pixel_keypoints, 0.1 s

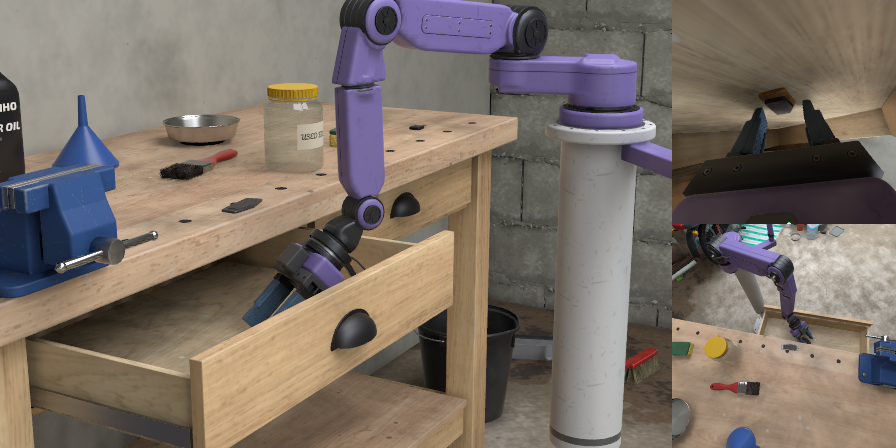R -101 142 1567, -65 74 -17, 47 22 -85, 52. Camera 1266, -1 -97 -25

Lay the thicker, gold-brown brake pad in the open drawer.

R482548499
